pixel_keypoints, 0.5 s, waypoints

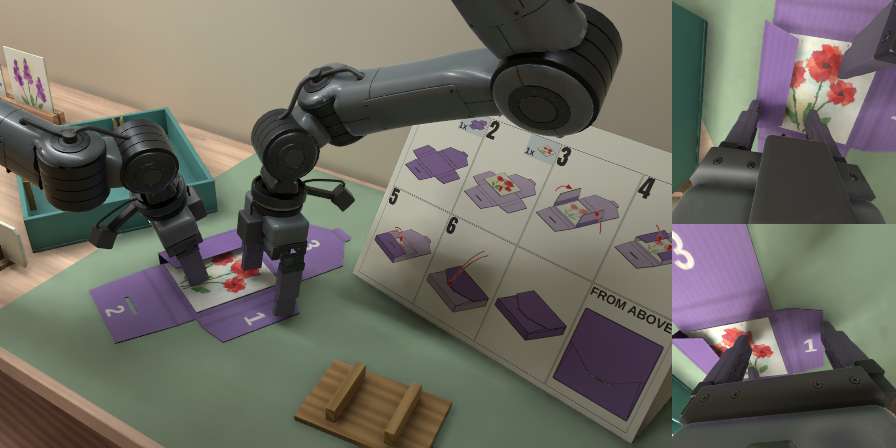R -93 79 955, -15 84 52, 48 52 -70, 94. L -211 48 999, 8 62 78, 50 65 -57, 64. Base. Camera 1393, 0 -84 -54

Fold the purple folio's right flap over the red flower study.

R425499484421566499451643496 L328478504363589503339525505 B500500500
